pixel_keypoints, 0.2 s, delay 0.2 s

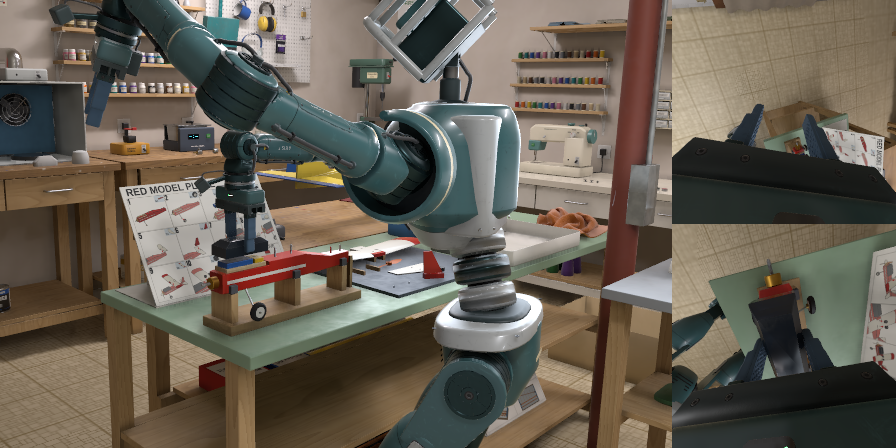R -203 42 1505, -1 98 21, -72 -15 68, 49. L -380 -174 1110, -36 89 27, -33 -39 86, 56. Base. Camera 517, 2 -98 -19

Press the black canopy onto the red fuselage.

R404448501413534503395527499 B500500500
